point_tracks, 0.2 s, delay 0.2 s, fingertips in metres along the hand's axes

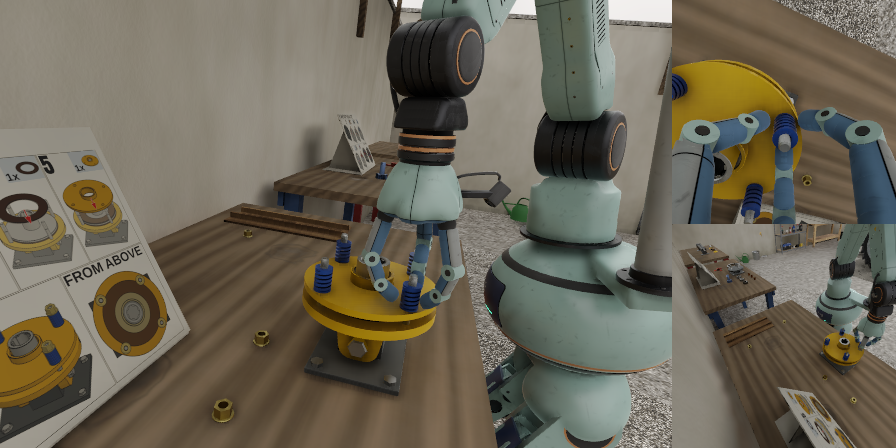R 89 76 470, -4 96 27, -39 24 -89, 30, tips 0 -23 146, 20 11 146, -20 12 146. Base. Camera 1145, 11 -95 -28
0: (420.9, 187.2, 0.437)
1: (415.1, 280.1, 0.493)
2: (405.7, 296.6, 0.448)
3 thumb: (0.000, -0.023, 0.146)
4 index: (0.020, 0.011, 0.146)
5 middle: (-0.020, 0.012, 0.146)
base: (0.000, 0.000, 0.000)

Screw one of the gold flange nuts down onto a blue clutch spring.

0: (421.9, 167.6, 0.431)
1: (415.3, 264.0, 0.487)
2: (406.1, 279.3, 0.440)
3 thumb: (0.000, -0.024, 0.146)
4 index: (0.020, 0.012, 0.146)
5 middle: (-0.021, 0.012, 0.146)
